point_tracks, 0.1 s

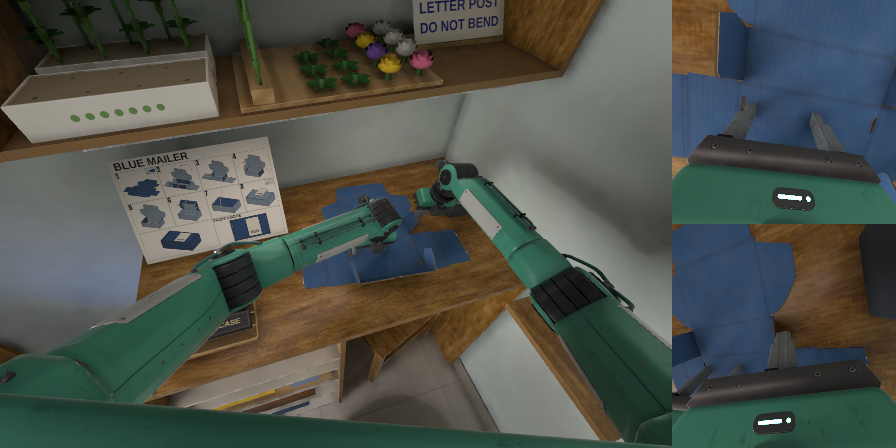R 259 -30 932, -25 43 87, 96 0 28, 0. L 100 73 897, -5 43 90, 98 -14 12, 80. Base. Camera 744, 0 -65 -76
0: (438.4, 194.0, 0.827)
1: (414.5, 213.6, 0.929)
2: (420.1, 213.6, 0.934)
10: (374.8, 231.0, 0.789)
11: (384.0, 244.7, 0.903)
12: (352.0, 249.8, 0.890)
base: (0.000, 0.000, 0.000)

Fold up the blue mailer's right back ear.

0: (430.3, 196.4, 0.840)
1: (403.4, 216.3, 0.932)
2: (408.8, 216.9, 0.940)
10: (373.9, 234.6, 0.801)
11: (383.2, 248.0, 0.914)
12: (351.5, 253.1, 0.902)
